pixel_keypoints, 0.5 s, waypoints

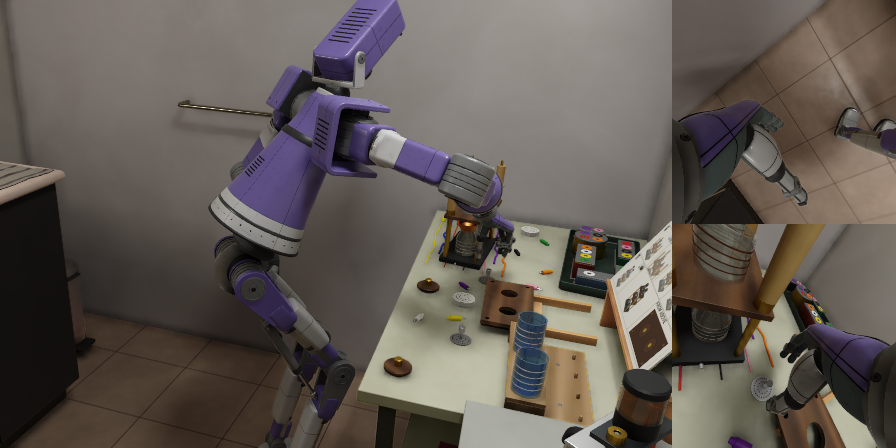R 421 80 1671, -5 93 37, 88 -13 46, 67, tips 15 6 124, 24 88 125, 6 87 125, -10 40 66. L -248 239 2162, -28 82 -50, -4 -53 -85, 96, tips 15 12 123, 21 -106 124, 4 -106 125, -13 -107 122. Base. Camera 1512, 5 -93 -37

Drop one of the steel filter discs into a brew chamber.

R659487503640552502666544504t500500500i500500500m500500500r500500500 L440557500 B500500500
